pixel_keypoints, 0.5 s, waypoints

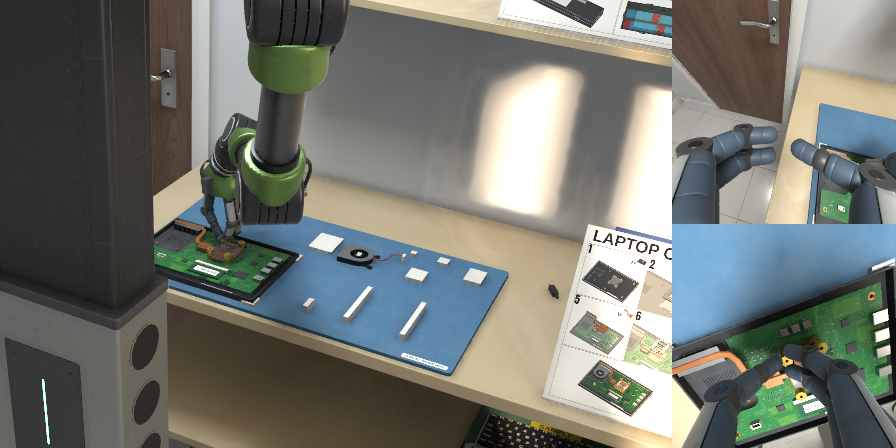R -229 18 1953, -2 90 43, 78 29 -56, 1, tips 0 -10 145, 12 8 146, -12 8 146. L -462 -224 1906, 11 28 95, 97 19 -17, 12, tips 0 15 129, 12 -14 130, -12 -14 131. Base. Camera 1854, 7 -88 -47

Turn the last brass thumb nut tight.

R387429501386509500388514500t500507497i500496498m500496499 L244291500t500499500i500500500m500501500 B500500500
